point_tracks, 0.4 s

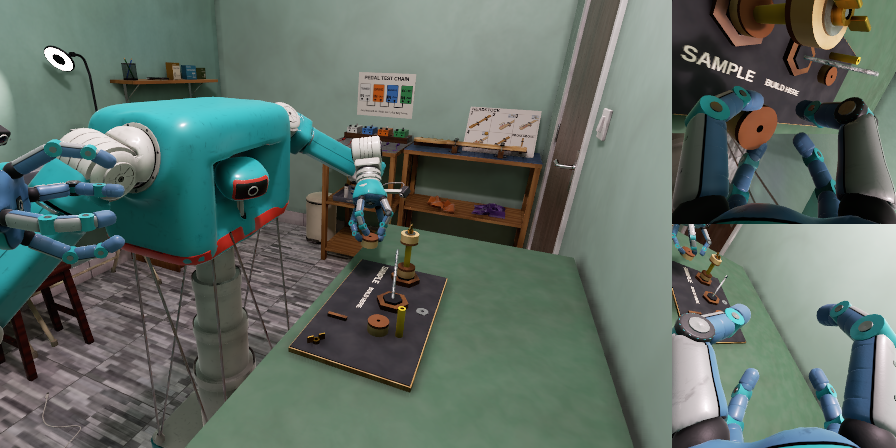R -243 -22 411, 92 -5 39, 38 36 -85, 76, tips 0 -45 123, 44 0 123, 0 44 123, -44 0 123. L 82 22 885, 3 95 -32, 78 -22 -58, 42, tips 0 23 121, 32 0 123, 0 -32 123, -21 0 121. Base. Camera 469, 3 -93 -37
0: (-39.2, 205.8, 0.365)
1: (111.9, 189.4, 0.452)
2: (100.1, 218.2, 0.371)
3: (0.000, -0.045, 0.123)
4: (0.044, 0.000, 0.123)
5: (0.000, 0.044, 0.123)
6: (-0.044, 0.000, 0.123)
10: (368.0, 184.7, 0.923)
11: (382.4, 229.8, 0.867)
12: (359.9, 235.3, 0.903)
13: (0.000, 0.023, 0.121)
14: (0.032, 0.000, 0.123)
15: (0.000, -0.032, 0.123)
16: (-0.021, 0.000, 0.121)
base: (0.000, 0.000, 0.000)

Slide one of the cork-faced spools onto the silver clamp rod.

0: (-39.3, 205.9, 0.365)
1: (111.8, 189.4, 0.452)
2: (100.1, 218.2, 0.371)
4: (0.045, 0.000, 0.123)
5: (0.000, 0.045, 0.123)
6: (-0.045, 0.000, 0.123)
10: (353.8, 177.3, 0.847)
11: (384.2, 223.7, 0.824)
12: (364.0, 231.9, 0.832)
14: (0.022, 0.000, 0.121)
15: (0.000, -0.022, 0.121)
16: (-0.021, 0.000, 0.120)
